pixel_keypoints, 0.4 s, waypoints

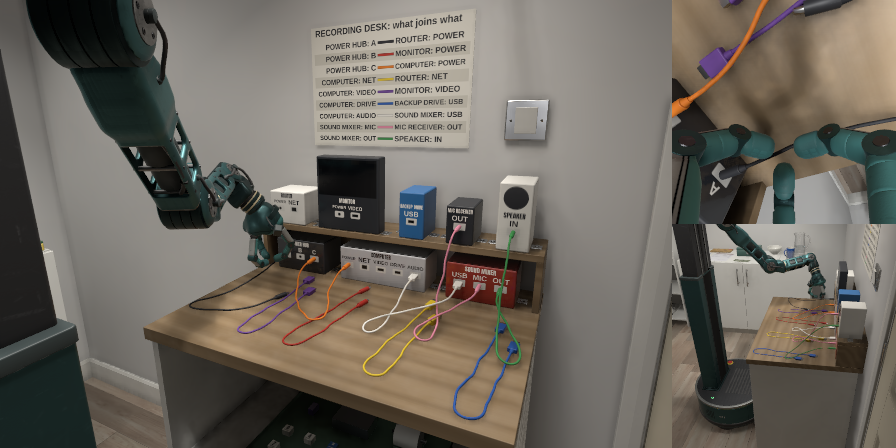R -168 98 1114, 11 91 40, -99 12 0, 19, tips 0 -18 137, 16 9 137, -15 9 136. Base. Camera 430, -2 -97 -26

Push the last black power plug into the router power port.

R426491500440554500427556500t500499500i501500500m499500500 B500500500
